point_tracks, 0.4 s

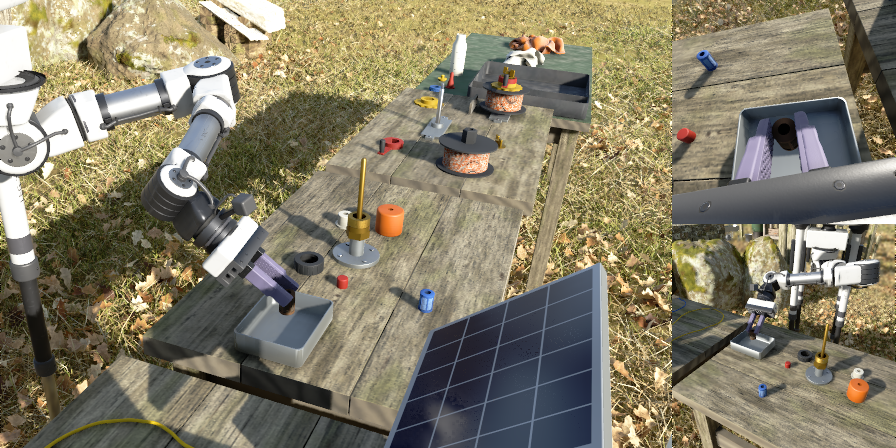R -75 101 972, 75 65 13, -23 44 -87, 22. Camera 612, 6 -89 -45
0: (223.3, 238.1, 0.957)
1: (289.2, 283.0, 0.990)
2: (280.6, 298.0, 0.953)

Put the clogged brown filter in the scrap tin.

0: (223.7, 254.8, 0.969)
1: (288.0, 299.8, 1.000)
2: (281.1, 312.4, 0.970)
